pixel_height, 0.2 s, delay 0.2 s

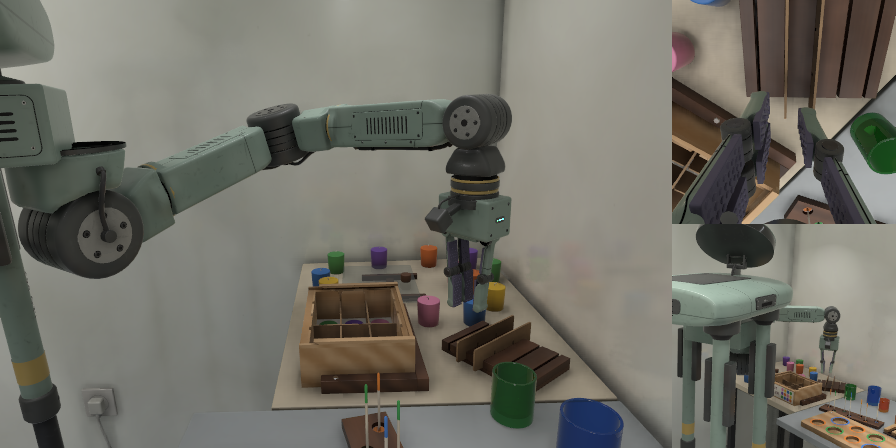R 184 281 620, 0 100 0, 59 0 -81, 22. Base. Camera 386, -1 26 97, 100 4 0

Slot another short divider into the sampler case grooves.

R481302085500500500495 B500500500
